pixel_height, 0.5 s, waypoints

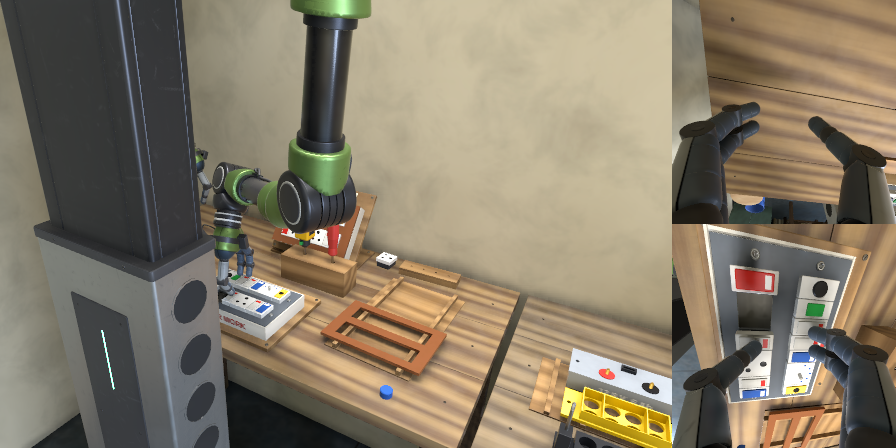R -209 593 975, 9 98 17, 29 -19 94, 51, tips 0 -33 145, 12 34 147, -12 35 147. L -416 553 1383, 0 100 0, 91 0 -41, 54, tips 0 36 146, 12 -34 147, -12 -35 147. Base. Camera 676, 1 41 91, 100 -3 0

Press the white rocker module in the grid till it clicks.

R259251145498545508505t500496501i500499500 L192196123500500500501t500500500i500500500m500500500 B500500500
